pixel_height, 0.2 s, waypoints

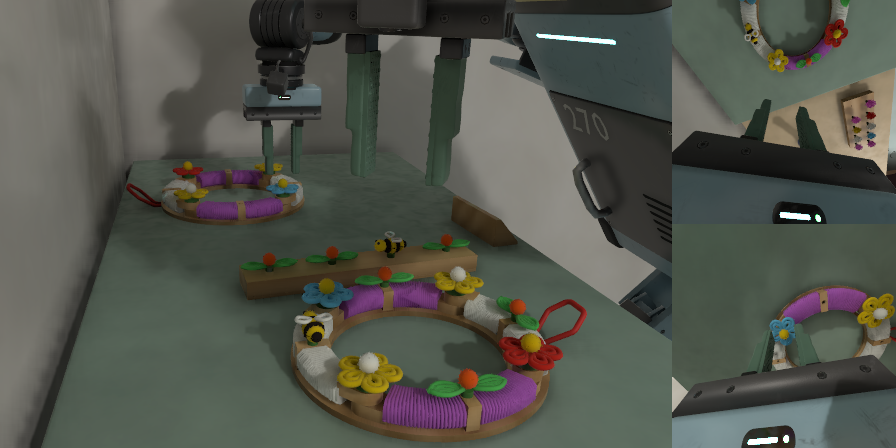R -78 225 903, 0 100 -1, -97 0 -25, 29. L 41 84 361, -1 100 0, 93 1 -37, 36. Base. Camera 305, 1 33 94, 100 -2 0

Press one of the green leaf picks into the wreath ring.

R279171084500498500500 L399159220500500500500 B500500500
